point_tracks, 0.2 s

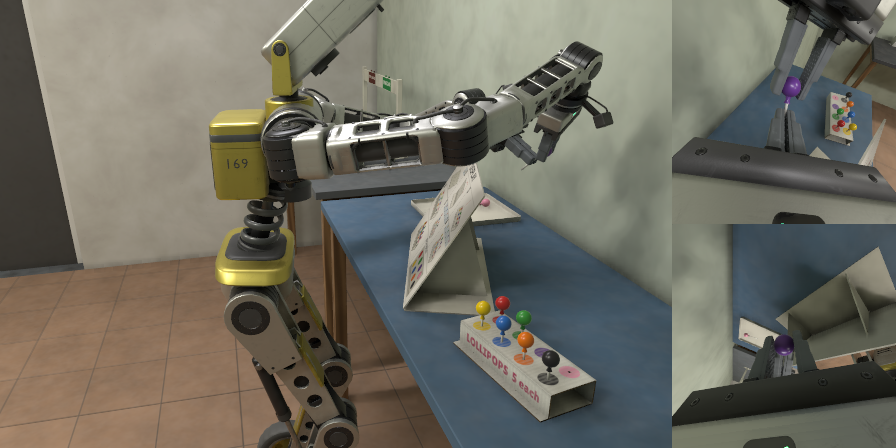R 438 -152 1152, -1 66 75, -64 57 -51, 25. L 419 -143 1192, 50 68 -53, -85 28 -45, 2. Base. Camera 610, -2 -93 -36
0: (563.1, 102.5, 1.063)
1: (549.8, 144.7, 1.164)
2: (540.0, 155.6, 1.141)
10: (493.0, 123.9, 1.255)
11: (525.9, 157.9, 1.187)
12: (533.0, 155.6, 1.197)
base: (0.000, 0.000, 0.000)

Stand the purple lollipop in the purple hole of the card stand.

0: (563.2, 102.9, 1.062)
1: (549.5, 145.4, 1.163)
2: (540.6, 155.4, 1.142)
10: (493.0, 123.9, 1.255)
11: (526.2, 157.8, 1.188)
12: (532.7, 155.7, 1.197)
